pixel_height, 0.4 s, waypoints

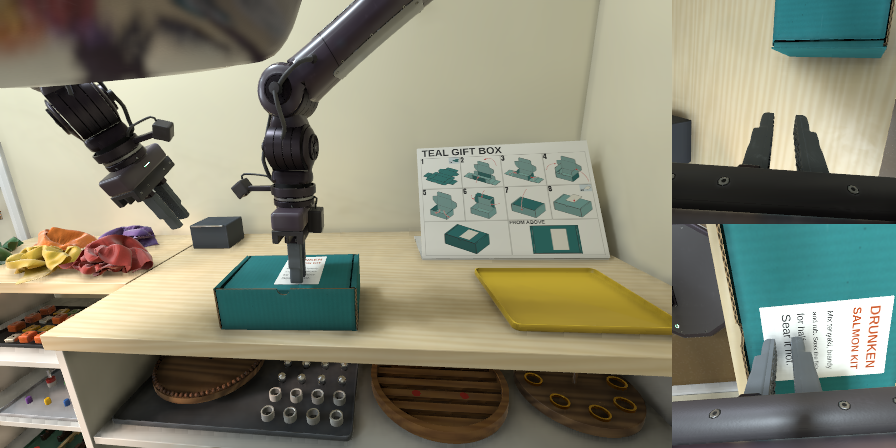R -76 217 498, -4 100 4, 10 -4 99, 13. L -295 123 557, 30 87 38, -9 43 -90, 18. Base. Camera 304, -1 26 97, 100 5 0

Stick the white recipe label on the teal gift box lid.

R296265099500500500500 L177217180500500500500 B500500500
